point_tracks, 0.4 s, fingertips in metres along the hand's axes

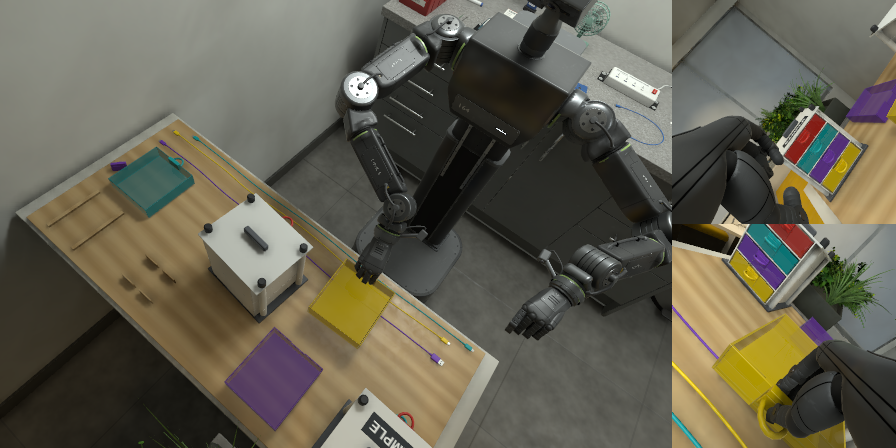R 88 137 1023, -19 61 77, -42 66 -62, 4, tips 12 29 104, 18 46 107, 3 45 106, -13 43 102, -23 40 91. L 352 213 813, -46 74 50, 68 -8 73, 15, tips 14 -20 90, 14 -59 91, 5 -37 62, -8 -34 55, -18 -33 50. Base. Camera 1010, 14 -50 -85
0: (382.9, 251.0, 0.930)
1: (371.4, 273.7, 1.030)
2: (368.0, 280.7, 1.016)
3 thumb: (0.012, 0.029, 0.104)
4 index: (0.018, 0.046, 0.107)
5 middle: (0.003, 0.045, 0.106)
6 ring: (-0.013, 0.043, 0.102)
7 little: (-0.023, 0.040, 0.091)
10: (552.9, 289.7, 0.754)
11: (512.8, 326.5, 0.826)
12: (506.6, 331.2, 0.801)
13 thumb: (0.014, -0.020, 0.090)
14 index: (0.014, -0.059, 0.091)
15 middle: (0.005, -0.037, 0.062)
16 ring: (-0.008, -0.034, 0.055)
17 little: (-0.018, -0.033, 0.050)
base: (0.000, 0.000, 0.000)

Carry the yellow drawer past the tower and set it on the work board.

0: (368.9, 267.3, 0.914)
1: (358.0, 290.0, 1.012)
2: (354.9, 296.1, 0.999)
3 thumb: (0.011, 0.066, 0.084)
4 index: (0.015, 0.021, 0.094)
5 middle: (0.004, 0.038, 0.102)
6 ring: (-0.009, 0.032, 0.096)
7 little: (-0.022, 0.039, 0.091)
10: (553.1, 289.6, 0.754)
11: (513.0, 326.3, 0.826)
12: (506.7, 331.0, 0.801)
13 thumb: (0.015, -0.019, 0.091)
14 index: (0.015, -0.059, 0.091)
